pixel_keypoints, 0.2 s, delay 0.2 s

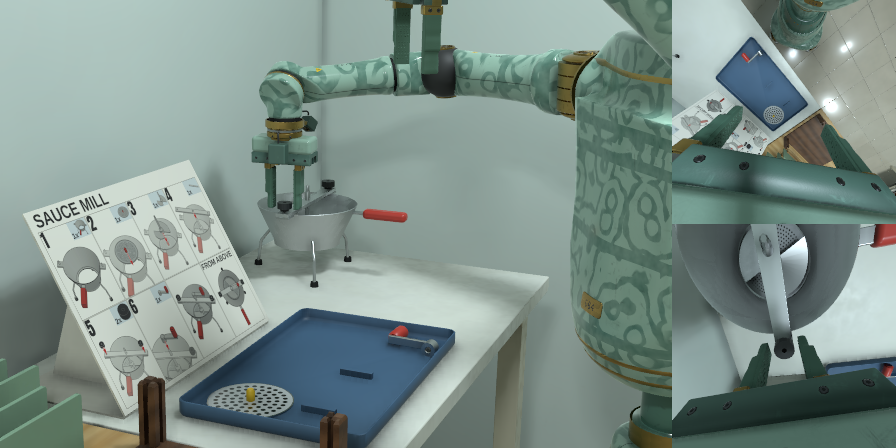R -94 -41 1952, -1 97 25, 96 8 -27, 38. L 103 -215 1396, -1 97 25, 23 25 -94, 110. Base. Camera 612, 1 -97 -25

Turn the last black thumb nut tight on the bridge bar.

R448367500434467488461462512 L580126500 B500500500
